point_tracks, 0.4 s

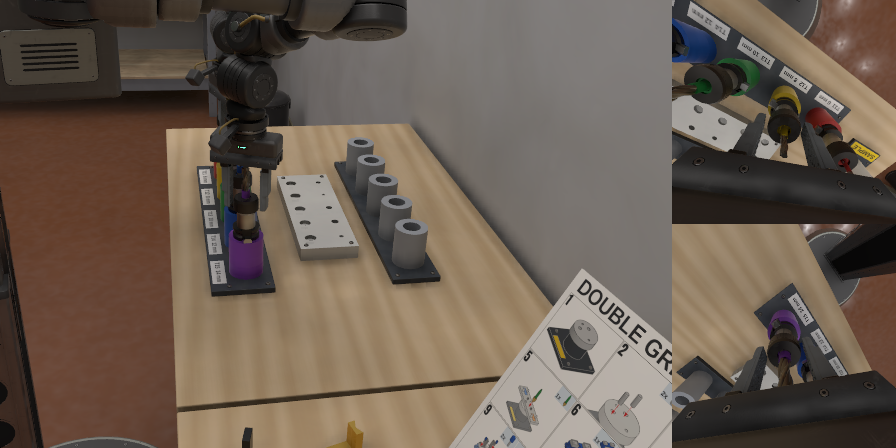R -152 -40 1297, -6 88 47, -98 -14 13, 50. L -212 -183 1554, -6 88 47, -52 -43 74, 50. Base. Camera 738, 6 -88 -47
0: (245.8, 133.2, 1.241)
1: (265.5, 202.3, 1.293)
2: (225.4, 196.6, 1.302)
10: (229.5, 75.2, 1.497)
11: (223.0, 126.9, 1.580)
12: (237.4, 138.8, 1.528)
base: (0.000, 0.000, 0.000)

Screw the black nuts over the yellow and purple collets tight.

0: (245.8, 133.0, 1.240)
1: (266.8, 195.9, 1.314)
2: (223.4, 203.0, 1.280)
10: (229.6, 75.3, 1.497)
11: (213.3, 129.4, 1.565)
12: (247.3, 136.3, 1.543)
